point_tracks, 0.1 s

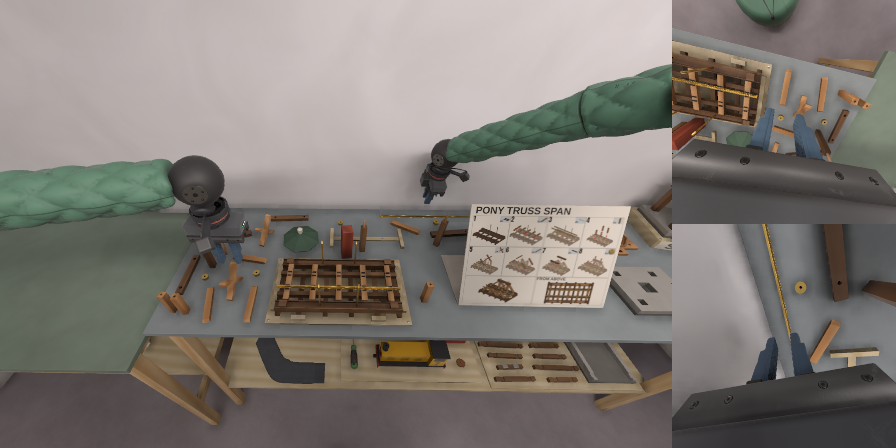R 336 -96 977, 0 56 83, -2 83 -56, 19. L -243 76 607, 0 72 69, -100 -2 2, 28. Base. Head 1 43. Camera 1594, 0 -73 -69
0: (436.2, 173.8, 0.877)
1: (425.0, 192.9, 0.988)
2: (426.9, 201.1, 0.966)
10: (212.6, 217.5, 0.524)
11: (218.8, 256.0, 0.607)
12: (239.6, 256.3, 0.606)
base: (0.000, 0.000, 0.000)
head: (0.025, 0.750)

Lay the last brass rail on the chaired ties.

0: (436.3, 174.6, 0.879)
1: (425.0, 193.6, 0.989)
2: (426.9, 201.8, 0.967)
10: (213.0, 217.4, 0.524)
11: (219.3, 255.8, 0.607)
12: (240.0, 256.2, 0.606)
head: (0.023, 0.749)
